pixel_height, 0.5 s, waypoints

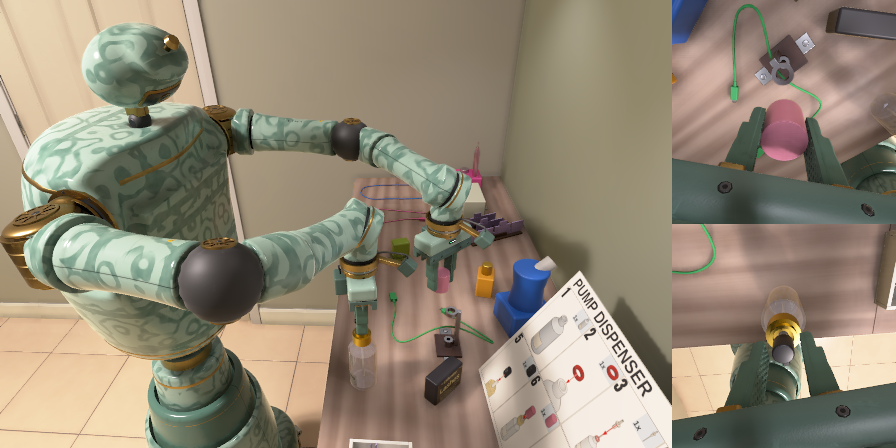R 13 587 619, -1 100 0, 5 0 -100, 30. L 181 580 721, 1 100 0, -83 1 -56, 35. Base. Camera 755, -3 52 86, 100 6 0

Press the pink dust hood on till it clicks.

R329317214 L411276215500500500494 B500500500
